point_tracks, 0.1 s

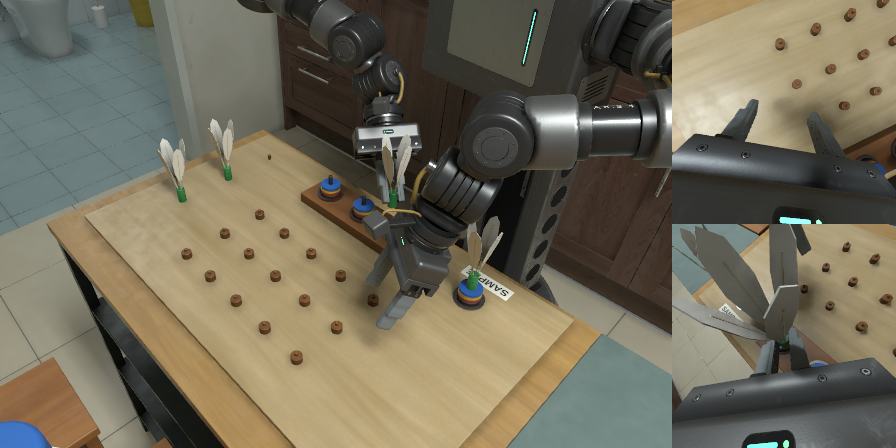R 97 -48 897, 10 99 -13, -99 9 -9, 15. L 63 105 736, -42 73 54, -13 -64 76, 70. Base. Camera 648, 0 -77 -64
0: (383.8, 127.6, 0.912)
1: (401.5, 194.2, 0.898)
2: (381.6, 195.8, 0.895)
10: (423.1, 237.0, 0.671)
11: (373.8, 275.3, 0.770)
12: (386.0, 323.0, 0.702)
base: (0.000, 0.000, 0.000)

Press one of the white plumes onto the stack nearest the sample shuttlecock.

0: (391.7, 138.1, 0.898)
1: (405.7, 206.2, 0.883)
2: (394.1, 207.2, 0.881)
10: (423.0, 236.3, 0.671)
11: (373.7, 274.7, 0.770)
12: (385.9, 322.3, 0.702)
